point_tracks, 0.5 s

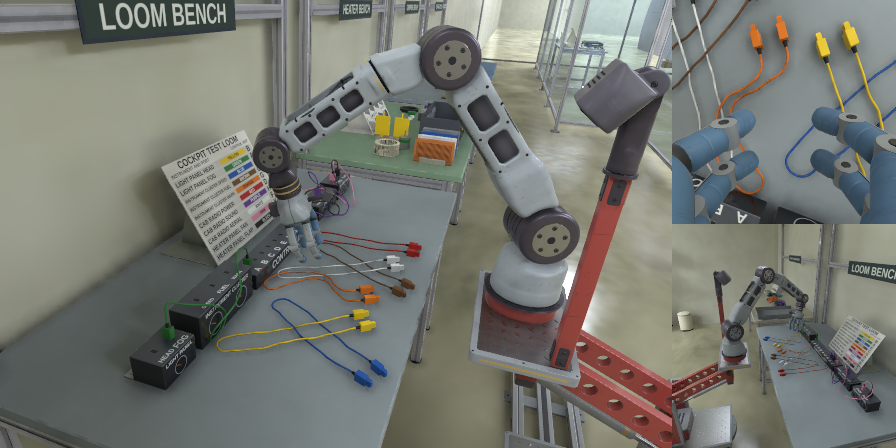R -58 55 1073, 28 81 51, -1 53 -85, 42, tips 18 -29 147, 18 29 147, -18 29 146, -18 -29 147. Base. Camera 679, 4 -90 -44
0: (292.5, 203.1, 1.012)
1: (310.4, 239.3, 1.099)
2: (309.0, 254.7, 1.046)
3: (0.018, -0.029, 0.147)
4: (0.018, 0.029, 0.147)
5: (-0.018, 0.029, 0.146)
6: (-0.018, -0.029, 0.147)
base: (0.000, 0.000, 0.000)

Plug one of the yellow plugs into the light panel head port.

0: (301.7, 234.4, 0.985)
1: (333.1, 260.5, 1.070)
2: (337.5, 276.6, 1.018)
